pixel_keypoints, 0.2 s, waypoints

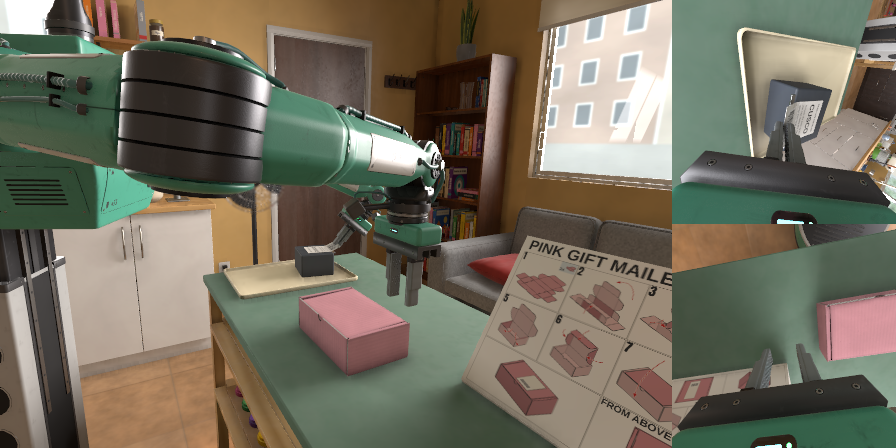R 108 113 631, -3 98 20, -50 -19 85, 36. L 6 64 1331, -62 79 -2, -73 -58 -35, 5. Base. Camera 436, 1 -98 -21

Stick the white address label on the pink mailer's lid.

R569494499576610499554593499 L522487500498525501501529499 B500500500
